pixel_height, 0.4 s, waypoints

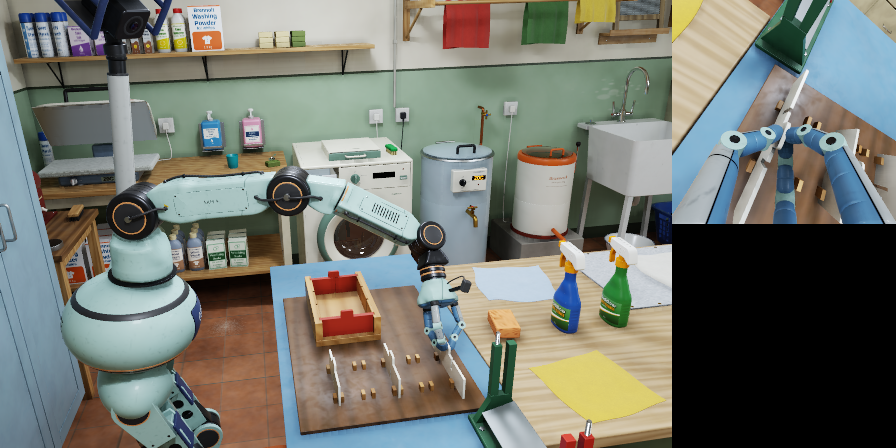R 226 707 1051, 9 76 -64, -99 -1 -16, 0, tips 0 -10 145, 6 5 143, -5 5 145. Base. Camera 787, -1 36 93, 100 3 0

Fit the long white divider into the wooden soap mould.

R440317145500500500527t500526482i474483476m525480475 B500500500
